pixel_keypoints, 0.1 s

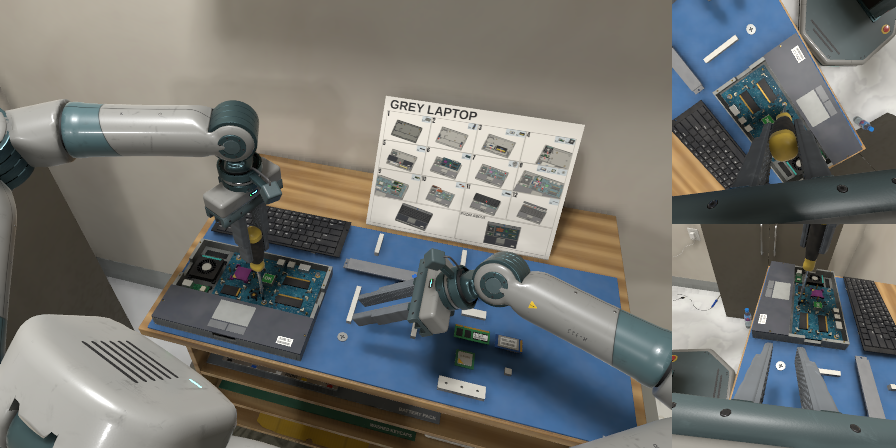R 51 153 906, -76 28 59, 27 -68 68, 32. L -149 45 926, 0 70 71, -65 54 -53, 29. Base. Camera 1696, 0 -70 -72

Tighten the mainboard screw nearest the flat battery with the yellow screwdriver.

R584606500 L409464499415548498419524500 B500500500
